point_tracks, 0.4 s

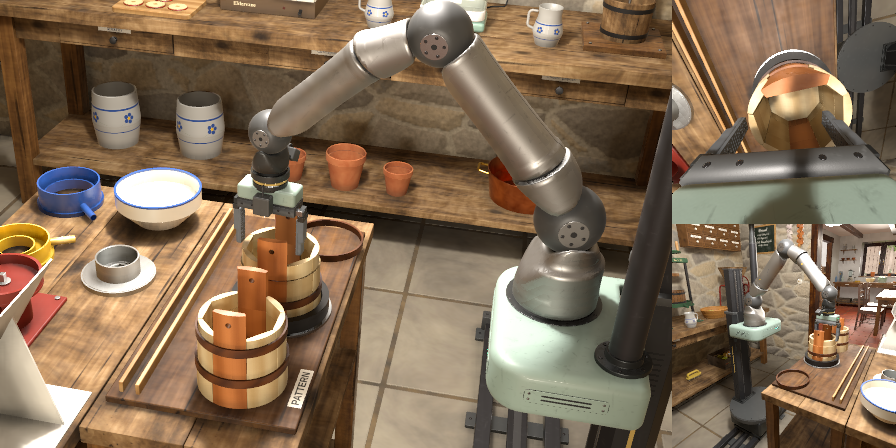R -123 32 1686, -4 86 50, 95 19 -26, 108. Base. Camera 1042, 4 -86 -50
0: (269.3, 183.1, 1.625)
1: (237.6, 233.4, 1.702)
2: (301.2, 247.0, 1.669)
base: (0.000, 0.000, 0.000)

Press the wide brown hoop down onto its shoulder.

0: (268.8, 209.9, 1.652)
1: (237.4, 258.7, 1.727)
2: (300.7, 271.6, 1.697)
